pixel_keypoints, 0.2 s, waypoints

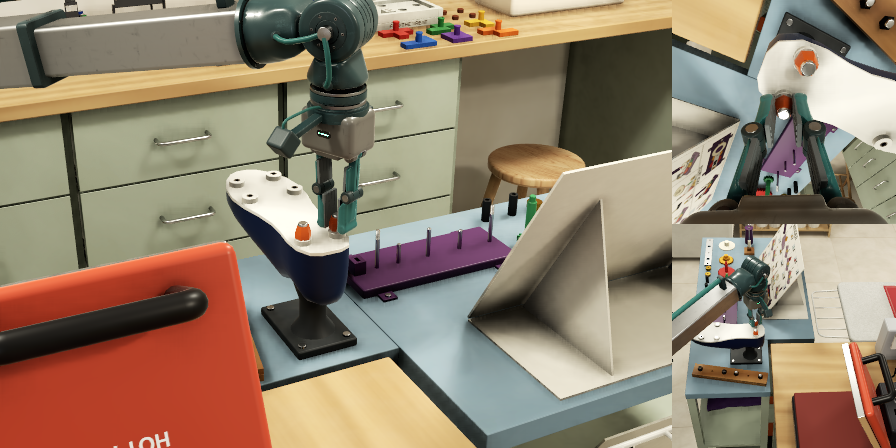R 1 -10 1151, -1 90 44, -80 -27 54, 15. Base. Camera 667, 1 -90 -44

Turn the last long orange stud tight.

R500340499504489501494480497 B499500500
